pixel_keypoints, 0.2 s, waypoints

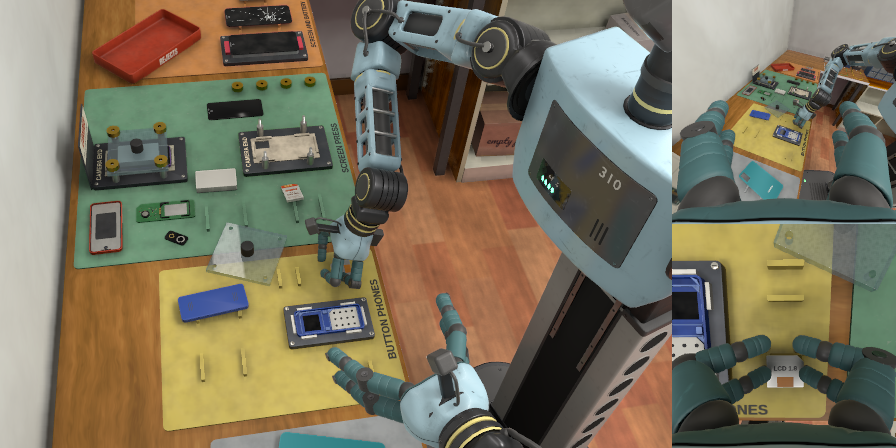R -13 86 1335, -39 64 66, -18 -76 63, 18, tips 19 -19 108, 19 15 107, -19 23 109, -19 -21 109. L 63 127 790, -42 -50 76, 89 -40 23, 112, tips 19 66 131, 19 -66 131, -19 -66 131, -19 66 131. Base. Camera 1087, 5 -64 -76

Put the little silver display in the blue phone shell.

R518501488492576490489554488t500500500i500500500m500495498r500505497 L618791500 B500500500
